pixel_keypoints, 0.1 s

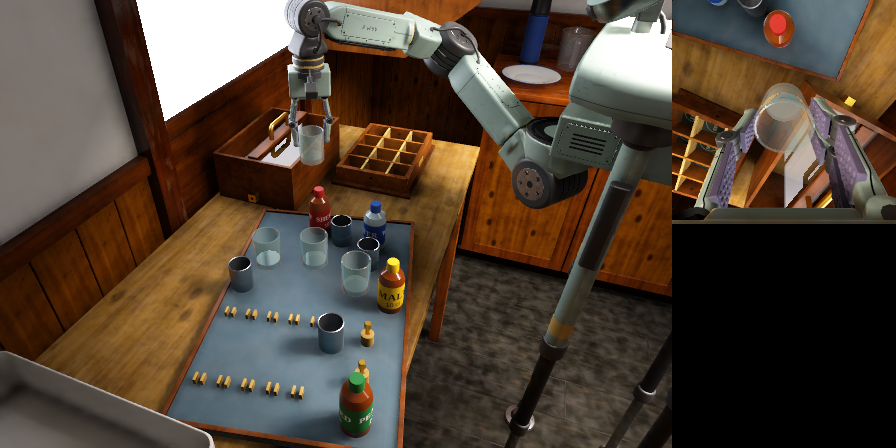R -54 -197 1047, 0 81 59, -99 6 -8, 54. Base. Camera 665, -1 -80 -59

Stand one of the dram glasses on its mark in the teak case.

R487280537503357533474359537 B500500500
